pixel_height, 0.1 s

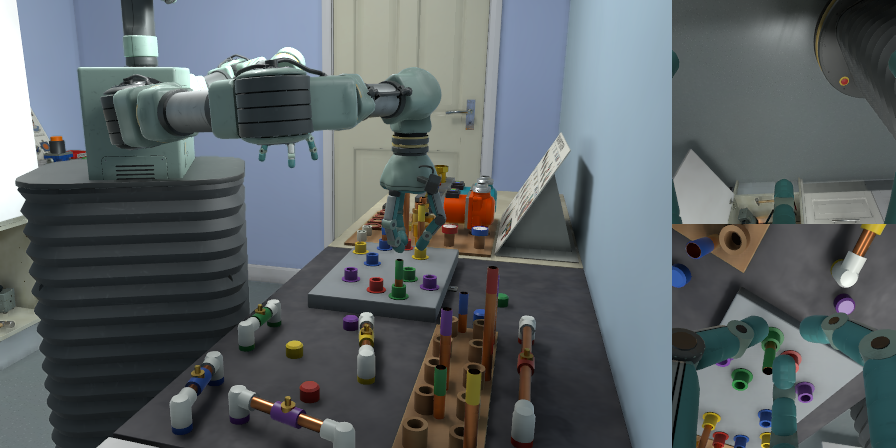R 120 278 956, 0 100 0, -97 0 24, 26, tips 0 -21 146, 18 11 146, -18 11 146. L -125 224 1568, 0 100 0, 14 0 -99, 142, tips 0 82 147, 71 -41 147, -71 -41 147. Base. Camera 441, 0 25 97, 100 0 0

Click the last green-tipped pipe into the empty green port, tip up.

R415249172500496500501t500499500i500500500m500499499 L289157217 B500500500
